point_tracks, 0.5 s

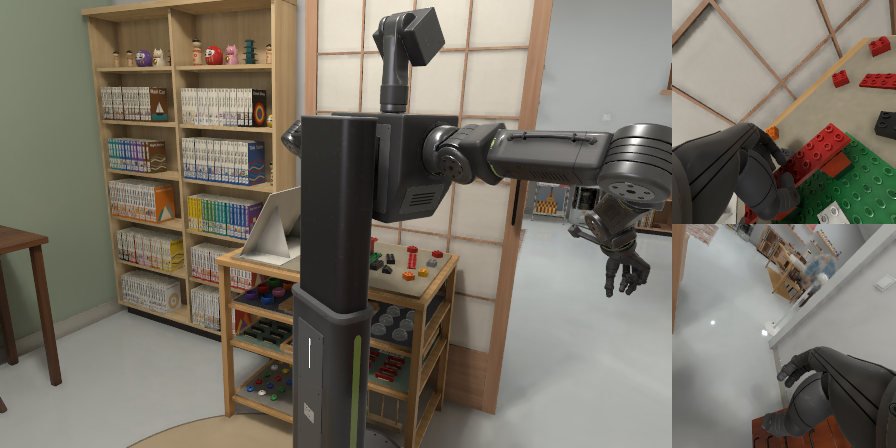R 638 150 983, -3 97 25, 91 -8 40, 41, tips 13 12 105, 20 66 106, 5 66 105, -8 33 55, -18 33 50. L 89 46 1748, -3 97 26, -44 22 -87, 5, tips 14 -26 89, 15 -51 91, 5 -36 62, -9 -34 55, -17 -33 50. Base. Camera 578, 3 -97 -25
0: (627.4, 238.6, 0.953)
1: (608.1, 291.3, 0.971)
2: (625.7, 287.6, 0.995)
3: (0.013, 0.012, 0.105)
4: (0.020, 0.066, 0.106)
5: (0.005, 0.066, 0.105)
6: (-0.008, 0.033, 0.055)
7: (-0.018, 0.033, 0.050)
10: (358.3, 205.3, 1.718)
11: (355.9, 235.2, 1.738)
12: (358.3, 233.7, 1.759)
13: (0.014, -0.026, 0.089)
14: (0.015, -0.051, 0.091)
15: (0.005, -0.036, 0.062)
16: (-0.009, -0.034, 0.055)
17: (-0.017, -0.033, 0.050)
base: (0.000, 0.000, 0.000)

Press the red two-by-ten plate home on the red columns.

0: (627.9, 238.9, 0.951)
1: (608.4, 291.7, 0.969)
2: (626.2, 287.9, 0.994)
6: (-0.008, 0.034, 0.055)
10: (358.1, 210.8, 1.722)
11: (355.6, 240.6, 1.741)
12: (358.2, 239.0, 1.764)
13: (0.014, -0.027, 0.091)
14: (0.015, -0.053, 0.092)
15: (0.005, -0.036, 0.063)
16: (-0.009, -0.034, 0.056)
17: (-0.018, -0.033, 0.050)
